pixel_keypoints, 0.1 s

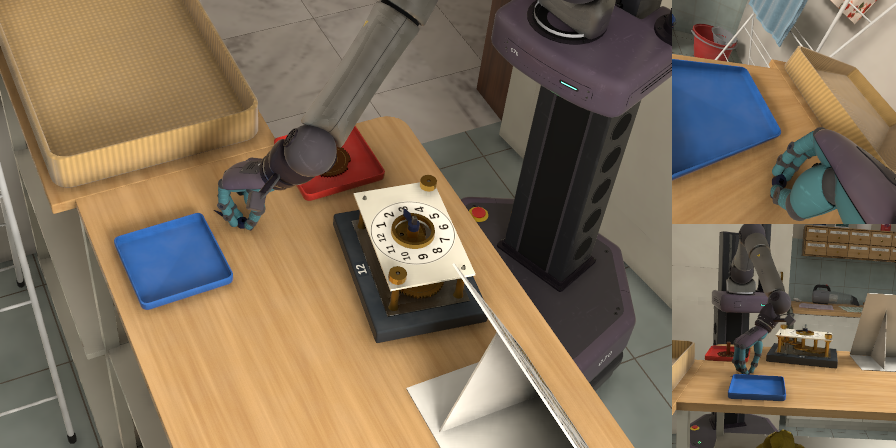R -152 -7 1824, -5 67 74, -85 -42 32, 10, tips 15 35 124, 24 58 125, 7 61 126, -10 40 62, -21 40 56. Camera 1363, 4 -67 -74

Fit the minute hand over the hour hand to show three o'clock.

R406407496412490497402483495t501512496i499495498m500494498r500500497l500500498
